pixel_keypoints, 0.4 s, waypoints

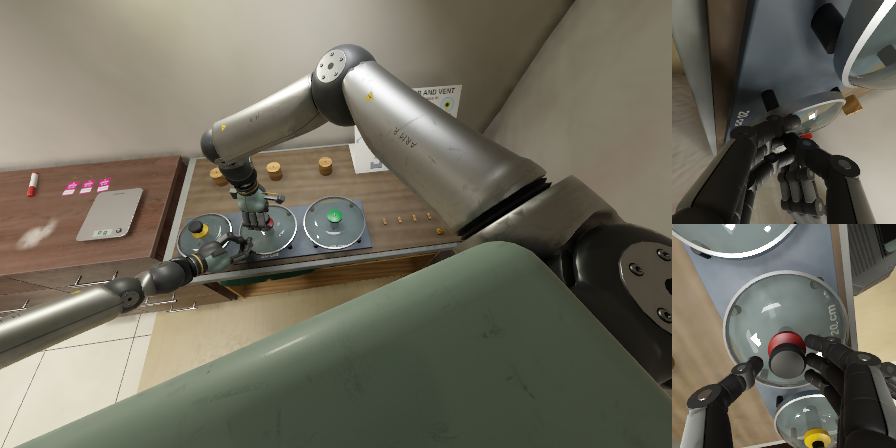R -238 -22 731, -1 51 86, -9 86 -51, 48, tips 0 -33 145, 23 32 147, 0 32 147, -23 31 146. L -290 66 724, 49 -27 83, -51 -86 3, 0, tips 0 8 140, 23 8 141, 0 -3 145, -23 6 142. Base. Camera 736, 0 -51 -86

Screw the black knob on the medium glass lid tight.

R414455498421481489431498508t500500500i500500500m500500500r500500499 L376550504409525504412533504t500506502i500491504m500498502r500492504 B500500500
